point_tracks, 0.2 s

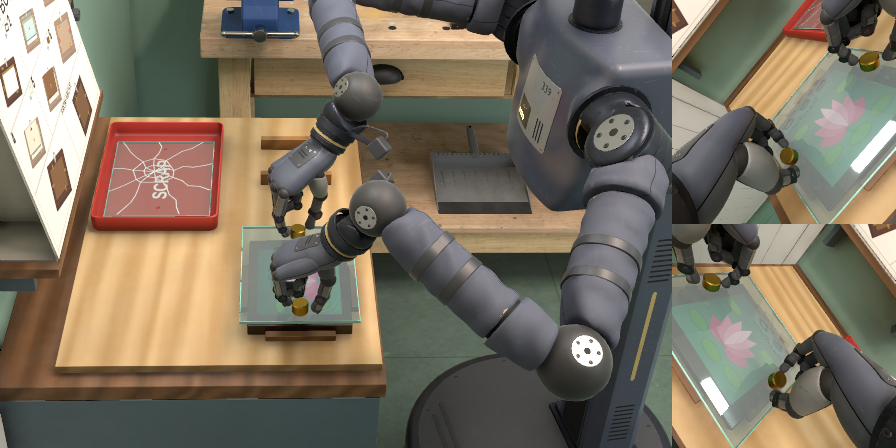R -58 3 1720, -3 80 60, -88 26 -39, 15, tips 14 26 124, 15 67 125, 7 44 66, -10 41 58, -22 41 52. L -49 109 1578, -3 81 59, 96 19 -21, 16, tips 15 -25 124, 15 -68 125, 7 -44 69, -10 -41 61, -22 -41 55. Base. Camera 1092, 3 -80 -59
0: (297.7, 159.8, 1.647)
1: (307.0, 222.0, 1.726)
2: (286.8, 227.9, 1.713)
3: (0.014, 0.026, 0.124)
4: (0.015, 0.067, 0.125)
5: (0.007, 0.044, 0.066)
6: (-0.010, 0.041, 0.058)
7: (-0.022, 0.041, 0.052)
10: (301.6, 232.1, 1.507)
11: (312.6, 302.9, 1.574)
12: (288.3, 297.7, 1.581)
13: (0.015, -0.025, 0.124)
14: (0.015, -0.068, 0.125)
15: (0.007, -0.044, 0.069)
16: (-0.010, -0.041, 0.061)
17: (-0.022, -0.041, 0.055)
base: (0.000, 0.000, 0.000)

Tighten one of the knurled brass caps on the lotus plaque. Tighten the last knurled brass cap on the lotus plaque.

0: (297.5, 159.7, 1.648)
1: (302.8, 220.5, 1.729)
2: (290.8, 229.7, 1.709)
3: (0.015, 0.031, 0.124)
4: (0.015, 0.064, 0.125)
5: (0.006, 0.044, 0.074)
6: (-0.010, 0.040, 0.066)
7: (-0.021, 0.039, 0.060)
10: (300.8, 232.1, 1.505)
11: (310.4, 299.4, 1.579)
12: (289.2, 301.3, 1.574)
13: (0.015, -0.030, 0.124)
14: (0.015, -0.063, 0.125)
15: (0.006, -0.043, 0.075)
16: (-0.010, -0.040, 0.066)
17: (-0.021, -0.039, 0.060)
